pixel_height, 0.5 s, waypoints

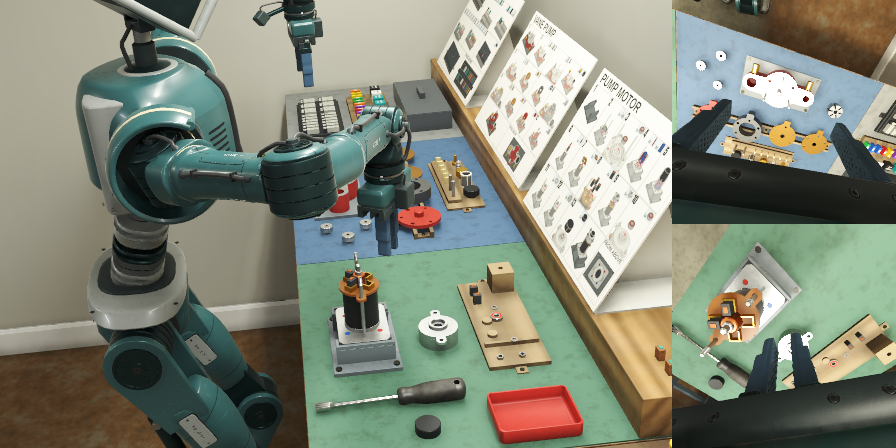R 33 677 1260, 0 100 0, 47 0 89, 16. L -109 543 1815, 0 100 0, -16 0 99, 110. Base. Camera 845, -3 45 89, 100 8 0

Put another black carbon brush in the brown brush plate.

R473274068500441500500 L304072303 B500500500
